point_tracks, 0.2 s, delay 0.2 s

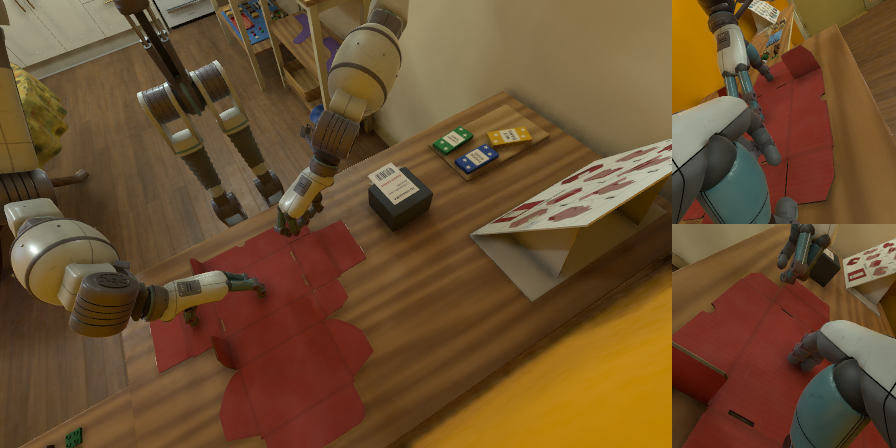R -256 189 711, 15 55 82, 89 -43 14, 119, tips 21 -23 147, 30 139 148, 6 139 148. L -85 2 781, 5 58 81, 67 -62 40, 25, tips 24 -27 134, 25 -90 135, 9 -54 92. Base. Camera 688, -11 -51 -85
0: (200.1, 283.5, 0.613)
1: (198.1, 317.6, 0.702)
2: (253.6, 289.8, 0.721)
3: (0.021, -0.023, 0.147)
4: (0.030, 0.139, 0.148)
5: (0.006, 0.139, 0.148)
10: (295.1, 193.0, 0.683)
11: (308.3, 218.5, 0.790)
12: (295.9, 229.2, 0.772)
13: (0.024, -0.027, 0.134)
14: (0.025, -0.090, 0.135)
15: (0.009, -0.054, 0.092)
base: (0.000, 0.000, 0.000)

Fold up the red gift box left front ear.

0: (205.3, 286.9, 0.631)
1: (201.8, 319.4, 0.719)
2: (256.1, 292.4, 0.740)
3: (0.022, -0.023, 0.147)
5: (0.006, 0.140, 0.150)
10: (298.2, 200.0, 0.709)
11: (311.0, 223.3, 0.816)
12: (297.5, 235.0, 0.796)
13: (0.024, -0.023, 0.135)
14: (0.025, -0.093, 0.136)
